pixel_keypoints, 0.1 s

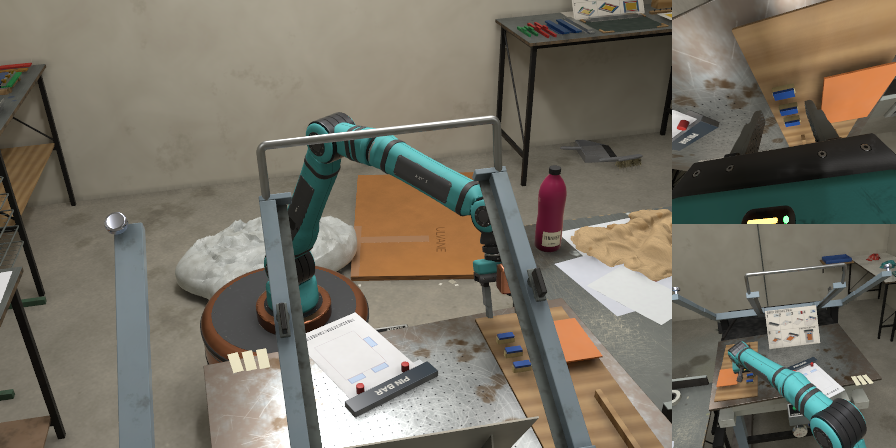R 383 197 1648, 11 99 10, 99 -12 11, 57. Base. Camera 1090, -6 -87 -49

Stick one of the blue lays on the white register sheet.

R661550500651630500680624500 B500500500
